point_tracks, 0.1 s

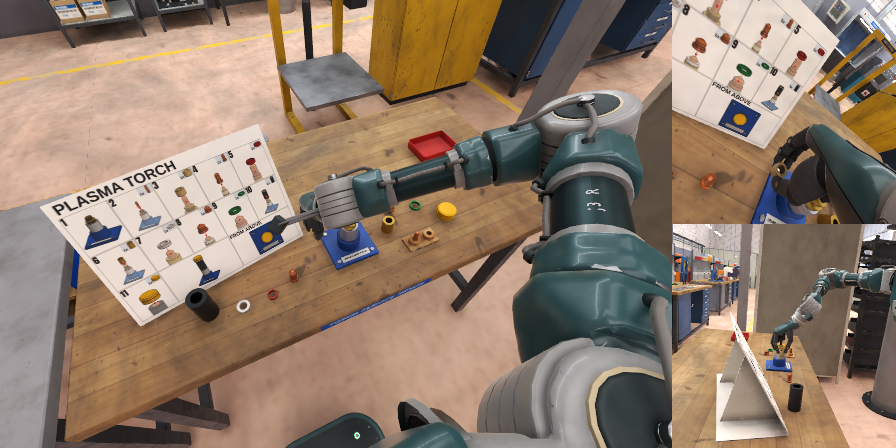R -48 13 675, 1 60 80, -40 -73 55, 15, tips 15 31 124, 24 60 126, 6 61 125, -10 43 56, -22 42 51. Base. Head -24 53. Camera 657, 0 -60 -80
0: (310.0, 192.9, 0.580)
1: (316.8, 234.5, 0.666)
2: (311.2, 223.2, 0.685)
3: (0.015, 0.031, 0.124)
4: (0.024, 0.060, 0.126)
5: (0.006, 0.061, 0.125)
6: (-0.010, 0.043, 0.056)
7: (-0.022, 0.042, 0.051)
base: (0.000, 0.000, 0.000)
head: (-0.413, 0.918)

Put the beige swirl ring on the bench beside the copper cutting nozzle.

0: (305.0, 211.4, 0.615)
1: (310.9, 246.1, 0.706)
2: (307.9, 239.6, 0.717)
3: (0.016, 0.039, 0.122)
4: (0.023, 0.055, 0.125)
5: (0.006, 0.057, 0.124)
6: (-0.010, 0.043, 0.057)
